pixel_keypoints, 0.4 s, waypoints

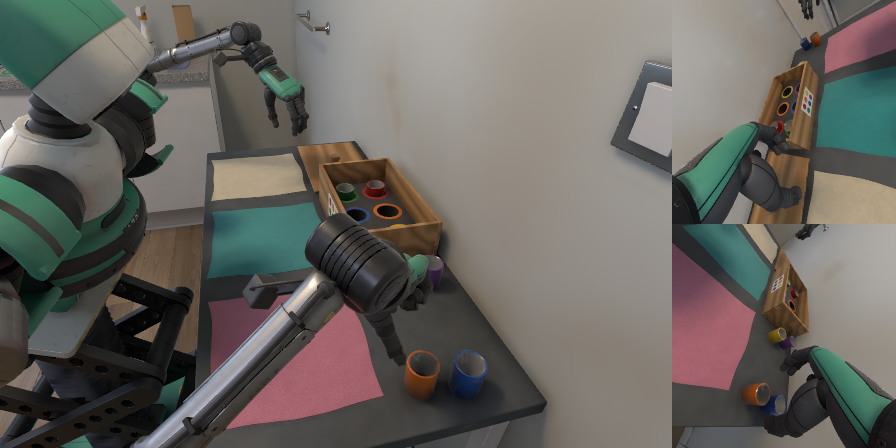R 77 128 490, 34 80 50, 10 -56 82, 68, tips 15 5 124, 24 87 125, 6 89 125, -10 40 66, -21 39 60. L -122 -240 962, 5 77 63, -80 -35 48, 54, tips 15 -12 124, 24 -81 125, 6 -81 125, -10 -41 66, -21 -40 59. Base. Camera 1312, 2 -82 -56

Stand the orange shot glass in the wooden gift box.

R565565557592701567582629547t500502500i500499500m500497500r500500500l500500499 L443279500438348502462359498t500501500i500500500m500500500r500500500l500500499
